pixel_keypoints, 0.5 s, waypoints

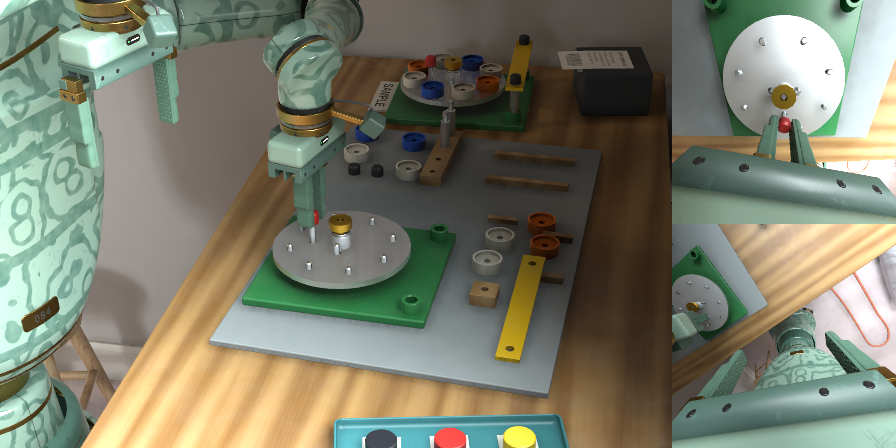R -215 -95 1163, 4 86 51, -57 44 -70, 110. L -31 -14 1415, 4 86 51, -49 46 -74, 17. Base. Camera 794, -4 -86 -51

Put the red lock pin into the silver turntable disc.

R278198500 L469357501465498498484473503 B500500500
